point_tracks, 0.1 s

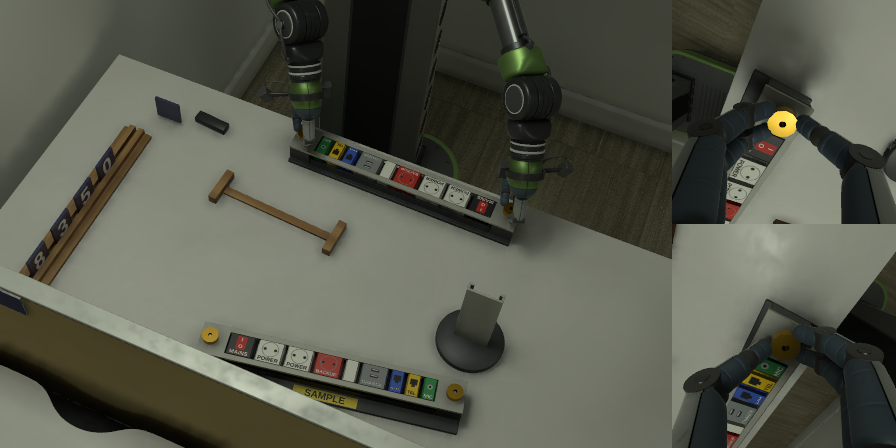R -59 -175 1872, -4 53 84, -17 -84 52, 18, tips 0 -18 145, 12 17 146, -12 17 146. L 319 -29 1787, -2 54 84, -2 84 -54, 18, tips 0 19 145, 12 -16 146, -12 -17 146. Base. Camera 1543, 4 -54 -84
0: (304.9, 90.0, 1.770)
1: (305.5, 138.9, 1.862)
2: (302.4, 123.1, 1.882)
3: (0.000, -0.018, 0.145)
4: (0.012, 0.017, 0.146)
5: (-0.012, 0.017, 0.146)
10: (523.2, 168.1, 1.686)
11: (512.0, 215.9, 1.776)
12: (510.3, 198.4, 1.797)
13: (0.000, 0.019, 0.145)
14: (0.012, -0.016, 0.146)
15: (-0.012, -0.017, 0.146)
base: (0.000, 0.000, 0.000)

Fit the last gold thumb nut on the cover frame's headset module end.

0: (305.2, 89.9, 1.771)
1: (305.1, 135.7, 1.867)
2: (303.2, 126.1, 1.879)
3: (0.000, -0.005, 0.140)
4: (0.012, 0.005, 0.142)
5: (-0.012, 0.006, 0.142)
10: (522.6, 170.1, 1.691)
11: (511.1, 214.4, 1.785)
12: (510.1, 203.5, 1.798)
13: (0.000, 0.006, 0.140)
14: (0.012, -0.005, 0.143)
15: (-0.012, -0.006, 0.141)
